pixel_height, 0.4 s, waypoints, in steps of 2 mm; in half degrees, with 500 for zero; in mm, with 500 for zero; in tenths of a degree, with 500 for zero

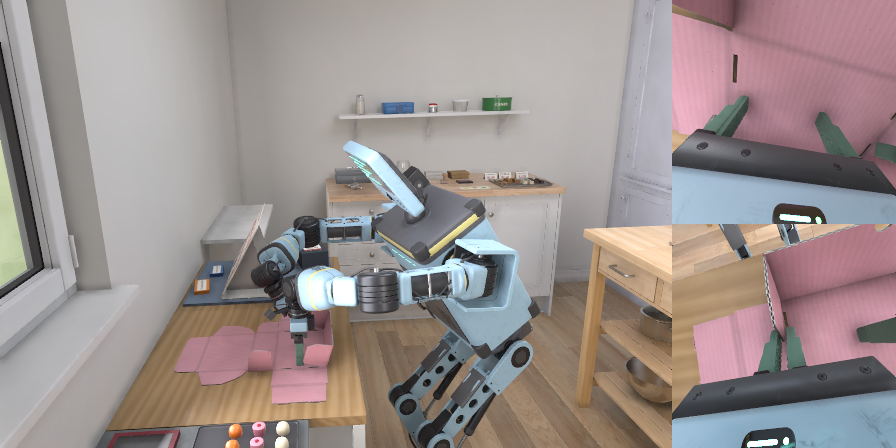R -120 737 1462, 56 83 2, 4 0 -100, 9. L -126 752 1305, -2 100 0, -7 0 100, 94. Base. Camera 1567, -1 27 96, 100 3 0

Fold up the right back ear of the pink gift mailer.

R303323413500500503520 L300356400498500499501 B500500500
